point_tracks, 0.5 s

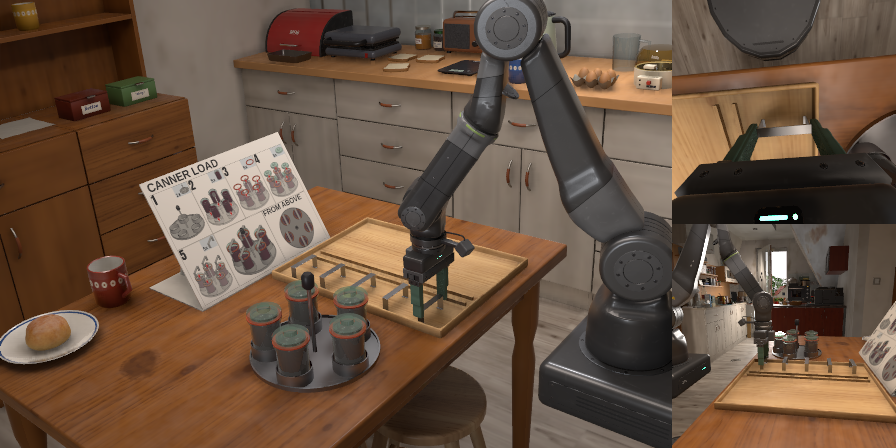R 188 156 1449, 8 91 40, -65 35 -68, 74. Base. Camera 1536, -8 -91 -40
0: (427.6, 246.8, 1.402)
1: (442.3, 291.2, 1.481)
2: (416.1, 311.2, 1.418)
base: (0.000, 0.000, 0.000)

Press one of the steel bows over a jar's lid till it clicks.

0: (409.7, 224.7, 1.326)
1: (420.0, 272.8, 1.407)
2: (403.4, 292.9, 1.340)
